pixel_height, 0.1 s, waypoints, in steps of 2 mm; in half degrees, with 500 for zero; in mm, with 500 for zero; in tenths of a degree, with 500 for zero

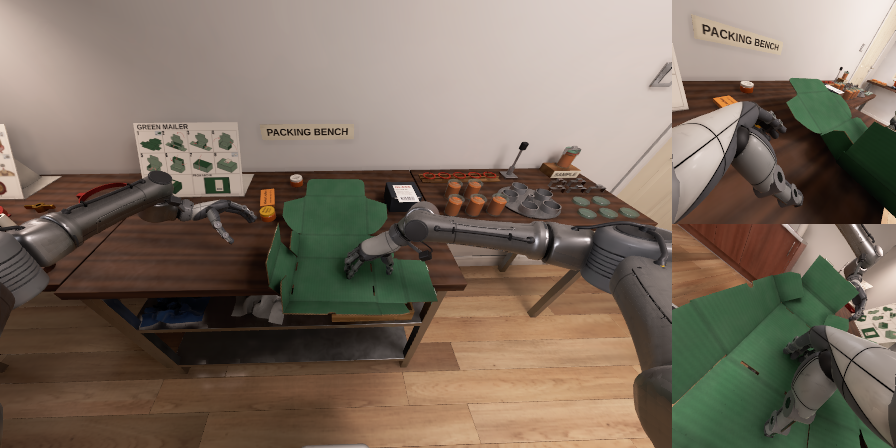R 101 588 447, -3 100 1, -100 -3 -2, 104, tips 9 -9 133, 25 112 135, 6 113 136, -12 114 131. L -301 518 573, 71 65 -27, -38 2 -93, 91, tips 10 3 134, 25 -104 135, 6 -104 136, -11 -105 131. Base. Camera 1384, 0 66 75, 100 0 0

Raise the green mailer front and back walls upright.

R369276392498500498498t501503501i500500500m500501500r500500500 L247228425497485489499t500500501i500501500m500500500r500500500 B500500500
